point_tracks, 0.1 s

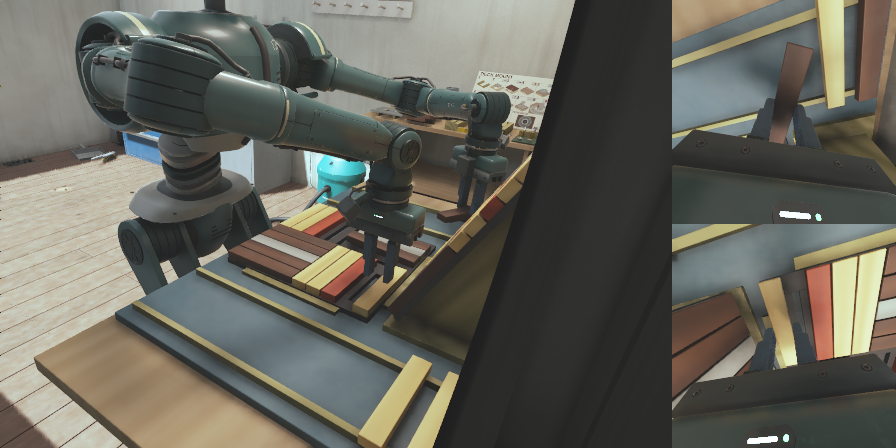R 70 76 688, -6 90 43, -83 -28 47, 25. L 287 -39 912, -6 90 44, 47 41 -78, 27. Base. Camera 436, 6 -90 -43
0: (386.1, 202.1, 0.636)
1: (390.1, 274.5, 0.677)
2: (366.0, 265.3, 0.698)
10: (479.3, 151.2, 0.860)
11: (475.5, 209.3, 0.894)
12: (459.9, 201.1, 0.931)
base: (0.000, 0.000, 0.000)

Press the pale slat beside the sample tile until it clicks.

0: (370.5, 202.7, 0.602)
1: (380.8, 281.0, 0.639)
2: (346.2, 267.3, 0.668)
10: (467.5, 151.2, 0.854)
11: (461.8, 209.2, 0.889)
12: (451.2, 201.9, 0.923)
